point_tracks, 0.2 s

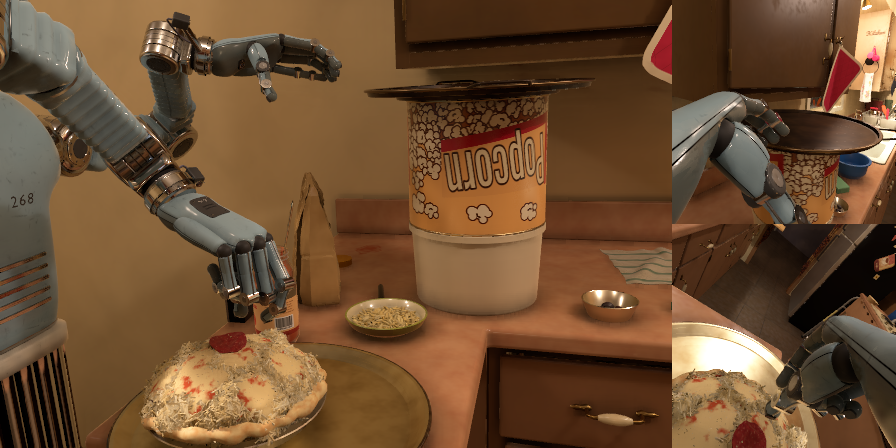R -102 103 738, 0 96 26, 88 12 -46, 3, tips 17 70 129, 16 109 128, 6 70 82, -9 63 71, -21 61 63. L -56 -244 1010, 60 74 -32, -79 45 -42, 108, tips 16 -23 126, 25 -155 127, 7 -155 127, -11 -156 122, -28 -156 103. Camera 1332, -5 -97 -23
0: (248.3, 212.5, 0.707)
1: (244.8, 304.8, 0.744)
2: (259.8, 308.2, 0.733)
3: (0.017, 0.070, 0.129)
4: (0.016, 0.109, 0.128)
5: (0.006, 0.070, 0.082)
6: (-0.009, 0.063, 0.071)
7: (-0.021, 0.061, 0.063)
10: (262.2, 33.6, 1.048)
11: (270.3, 92.3, 0.983)
12: (331.5, 65.7, 1.037)
13: (0.016, -0.023, 0.126)
14: (0.025, -0.155, 0.127)
15: (0.007, -0.155, 0.127)
16: (-0.011, -0.156, 0.122)
17: (-0.028, -0.156, 0.103)

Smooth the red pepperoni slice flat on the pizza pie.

0: (246.7, 210.3, 0.703)
1: (244.5, 302.9, 0.741)
2: (258.7, 306.1, 0.731)
3: (0.016, 0.071, 0.129)
4: (0.016, 0.107, 0.128)
5: (0.007, 0.069, 0.081)
7: (-0.020, 0.061, 0.062)
10: (262.1, 33.6, 1.048)
11: (270.3, 92.4, 0.983)
12: (331.5, 65.7, 1.037)
